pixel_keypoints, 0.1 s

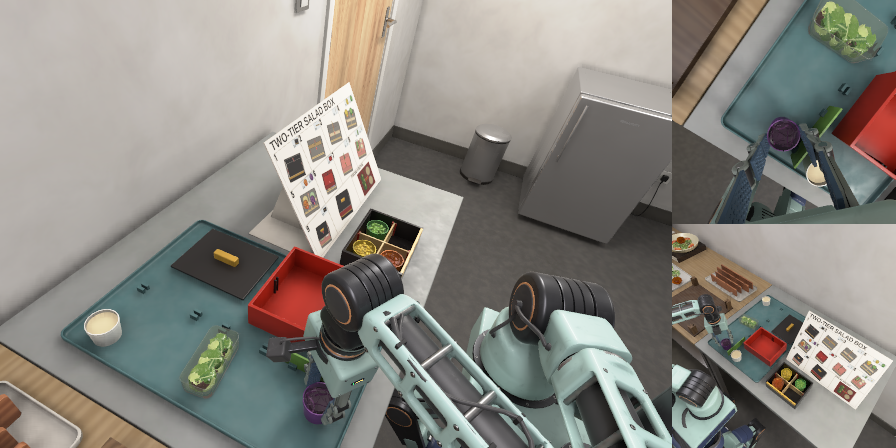R -22 267 622, -18 69 70, -45 -69 57, 52. Base. Camera 663, 12 -76 -64

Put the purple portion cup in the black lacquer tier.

R500693487494776493478720485 B500500500
